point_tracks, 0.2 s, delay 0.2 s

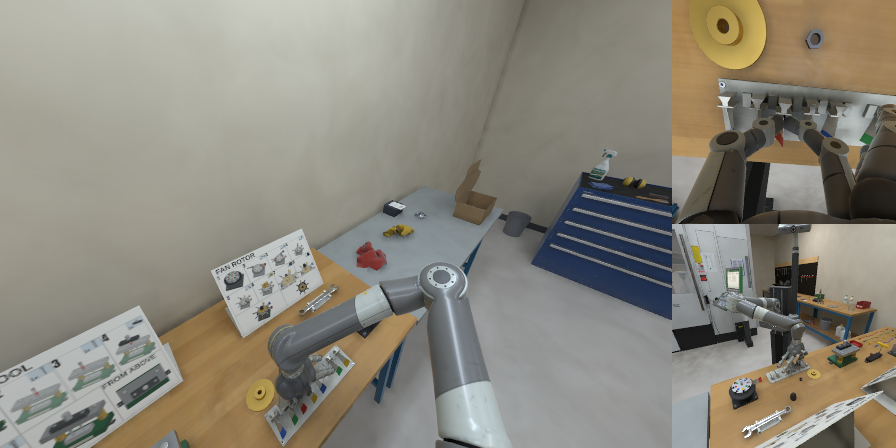R -117 534 710, 0 84 54, 67 -40 63, 0, tips 0 -12 175, 30 120 161, 0 9 178, -30 120 161. Base. Camera 878, 0 -84 -54
0: (293.7, 376.1, 0.645)
1: (294.8, 397.5, 0.704)
2: (299.8, 391.9, 0.716)
3: (0.000, -0.012, 0.175)
4: (0.030, 0.120, 0.161)
5: (0.000, 0.009, 0.178)
6: (-0.030, 0.120, 0.161)
base: (0.000, 0.000, 0.000)

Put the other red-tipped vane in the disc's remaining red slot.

0: (302.0, 355.3, 0.643)
1: (302.6, 378.6, 0.701)
2: (307.1, 373.0, 0.715)
3: (0.000, 0.004, 0.168)
4: (0.030, 0.108, 0.169)
5: (0.000, -0.014, 0.165)
6: (-0.030, 0.108, 0.169)
